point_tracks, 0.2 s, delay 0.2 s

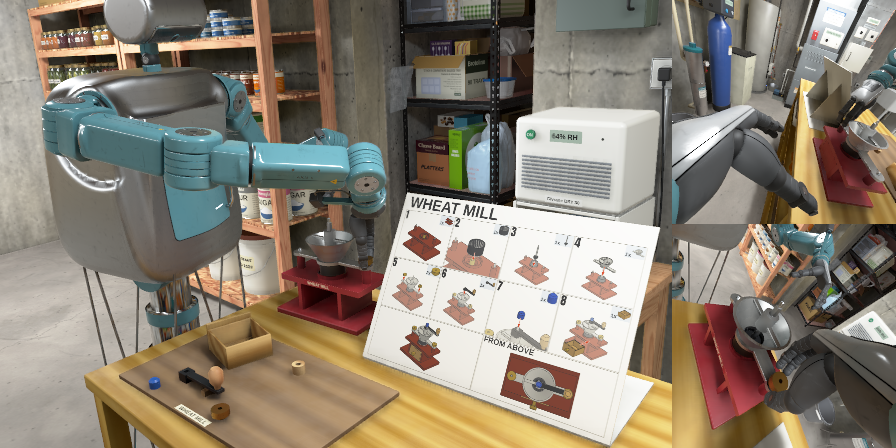R 55 64 1206, 6 95 29, 12 -30 95, 36, tips 15 21 125, 24 73 125, 7 72 125. L 30 -53 1481, -28 78 -56, -95 -12 30, 96, tips 15 12 123, 21 -106 124, 4 -106 125. Base. Camera 550, -7 -95 -29
0: (361.0, 195.8, 1.171)
1: (362.7, 261.7, 1.180)
2: (364.9, 251.5, 1.233)
3: (0.015, 0.021, 0.125)
4: (0.024, 0.073, 0.125)
5: (0.007, 0.072, 0.125)
10: (360.7, 163.2, 1.548)
11: (324.4, 197.8, 1.499)
12: (371.4, 203.3, 1.464)
13: (0.015, 0.012, 0.123)
14: (0.021, -0.106, 0.124)
15: (0.004, -0.106, 0.125)
base: (0.000, 0.000, 0.000)

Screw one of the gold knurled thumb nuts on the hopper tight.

0: (361.2, 195.7, 1.171)
1: (363.2, 260.6, 1.185)
2: (364.9, 252.5, 1.227)
3: (0.015, 0.027, 0.125)
4: (0.024, 0.069, 0.125)
5: (0.007, 0.065, 0.126)
10: (360.6, 163.2, 1.548)
11: (324.3, 197.7, 1.499)
12: (371.4, 203.3, 1.464)
